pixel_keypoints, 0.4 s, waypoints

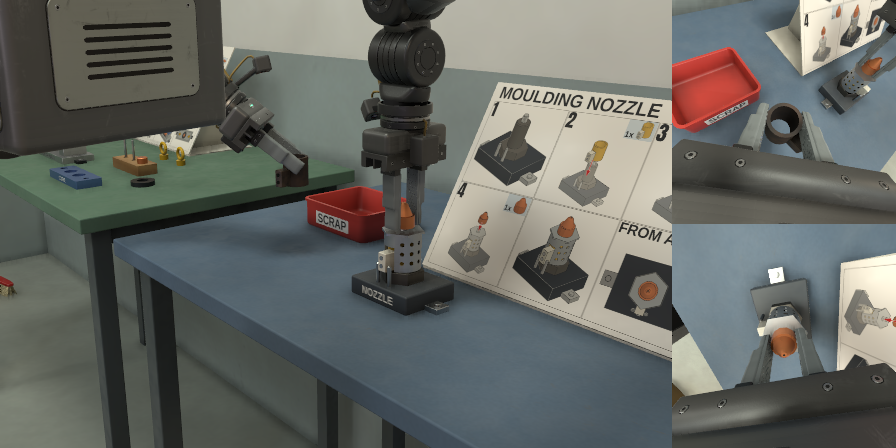R 89 -9 1024, 1 96 29, 75 -19 63, 29. L -60 -97 1194, 79 61 9, -12 28 -95, 38. Base. Camera 395, -1 -96 -28

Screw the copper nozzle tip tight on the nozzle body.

R568352500559486518573487482 L399333500459407515461404485 B500500500
